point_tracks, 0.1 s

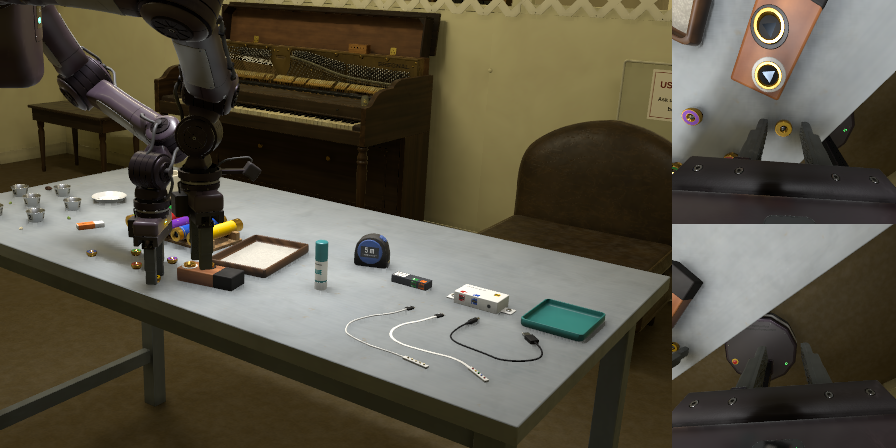R -225 56 1361, -3 96 28, 42 27 -87, 42. L -354 97 1595, -3 96 29, -6 29 -96, 40. Camera 578, 3 -96 -29
0: (199.2, 186.5, 1.326)
1: (195.4, 250.7, 1.387)
2: (205.5, 262.1, 1.334)
10: (151.7, 213.9, 1.561)
11: (149.8, 278.2, 1.566)
12: (158.1, 267.6, 1.624)

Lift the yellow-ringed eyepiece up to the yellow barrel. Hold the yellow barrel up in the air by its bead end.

10: (151.4, 209.2, 1.558)
11: (149.5, 273.6, 1.563)
12: (157.8, 263.1, 1.621)
